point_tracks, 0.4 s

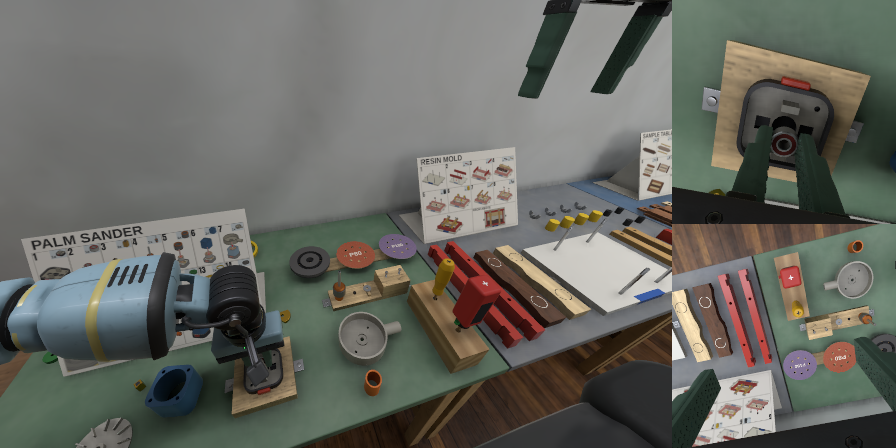R 282 -168 284, 0 80 60, -96 16 -22, 110. L -152 276 477, 0 81 59, -96 16 -22, 20. Base. Head -16 36. Camera 567, 0 -80 -59
0: (649.5, -71.4, 0.213)
1: (608.7, 81.3, 0.299)
2: (528.1, 84.9, 0.270)
10: (246.1, 327.8, 0.406)
11: (248.9, 363.3, 0.472)
12: (269.6, 357.5, 0.481)
base: (0.000, 0.000, 0.000)
head: (-0.280, 0.637)

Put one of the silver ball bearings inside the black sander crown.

0: (649.8, -71.4, 0.213)
1: (608.8, 81.4, 0.299)
2: (528.3, 85.0, 0.270)
10: (246.2, 329.9, 0.407)
11: (254.3, 363.6, 0.476)
12: (264.5, 360.7, 0.481)
